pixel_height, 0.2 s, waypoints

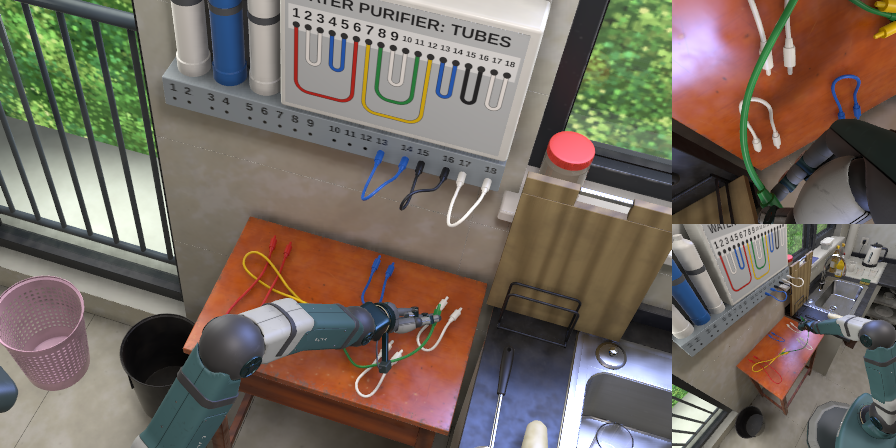R 263 1493 972, 96 17 21, -27 72 64, 2, tips 16 35 124, 16 58 125, 7 45 63. Base. Camera 1649, 3 78 63, 100 -4 0

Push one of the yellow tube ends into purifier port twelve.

R421300090457466505498t501517494i503483493m500500501 B500500500
